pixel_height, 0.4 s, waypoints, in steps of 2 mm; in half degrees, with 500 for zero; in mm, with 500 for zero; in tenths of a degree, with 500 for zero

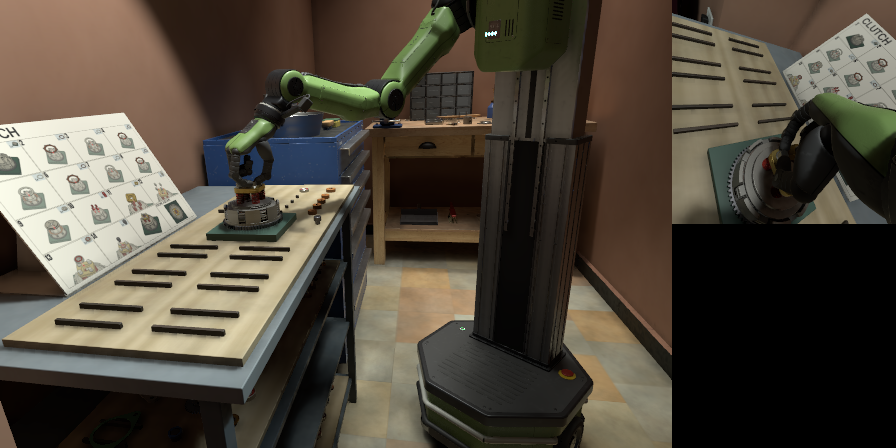R -182 189 850, 0 100 0, -83 0 -56, 0, tips 17 34 107, 21 54 109, 7 44 70, -10 42 62. Base. Camera 1121, -1 31 95, 100 5 0

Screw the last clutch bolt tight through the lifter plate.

R251187465500500500504t502498499i497505499m500500499r500500499
